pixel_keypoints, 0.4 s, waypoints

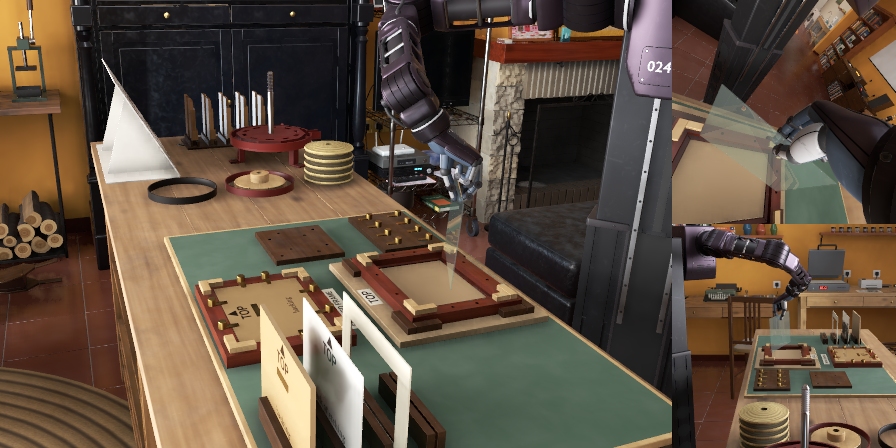R 204 -49 1197, -2 94 35, 100 4 -4, 0, tips 12 34 104, 20 45 105, 4 44 105, -9 36 47, -18 35 43. Base. Camera 568, 2 -94 -35

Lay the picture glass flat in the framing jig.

R627351513613455512628455513t501513495i498494498m500493496r500499500l500500500 B500500500
